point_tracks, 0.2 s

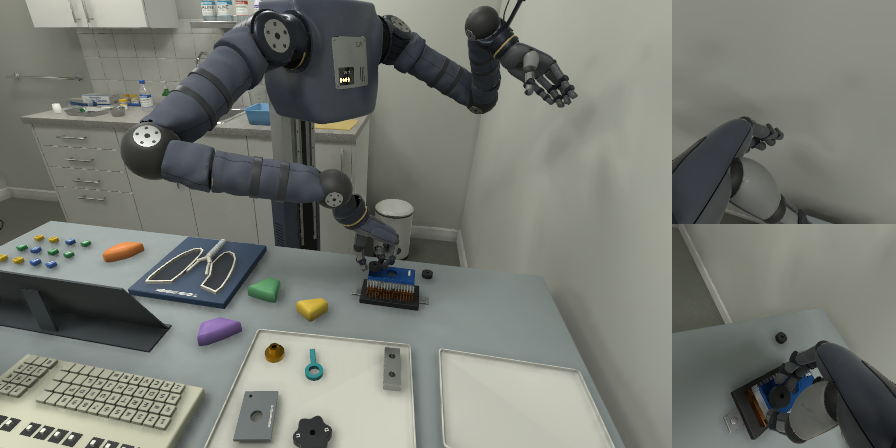R 84 87 804, -1 89 46, 93 -15 32, 30, tips 15 24 124, 24 69 125, 7 70 126, -10 41 65, -22 39 59. L 462 -283 790, 13 93 -34, -95 2 -32, 96, tips 15 12 123, 21 -106 124, 4 -106 125, -13 -107 122, -28 -104 102. Base. Camera 535, 0 -89 -46
0: (376.6, 213.2, 0.749)
1: (362.7, 264.5, 0.796)
2: (383.1, 260.3, 0.812)
3: (0.015, 0.024, 0.124)
4: (0.024, 0.069, 0.125)
5: (0.007, 0.070, 0.126)
6: (-0.010, 0.041, 0.065)
7: (-0.022, 0.039, 0.059)
10: (531.5, 49.3, 0.831)
11: (528.1, 89.3, 0.772)
12: (569.1, 94.5, 0.808)
13: (0.015, 0.012, 0.123)
14: (0.021, -0.106, 0.124)
15: (0.004, -0.106, 0.125)
16: (-0.013, -0.107, 0.122)
17: (-0.028, -0.104, 0.102)
base: (0.000, 0.000, 0.000)

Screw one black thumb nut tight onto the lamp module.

0: (376.3, 213.1, 0.748)
1: (365.4, 266.5, 0.788)
2: (381.0, 258.2, 0.818)
5: (0.007, 0.069, 0.126)
6: (-0.010, 0.040, 0.066)
7: (-0.022, 0.040, 0.059)
10: (531.4, 49.3, 0.831)
11: (528.0, 89.2, 0.772)
12: (569.0, 94.4, 0.808)
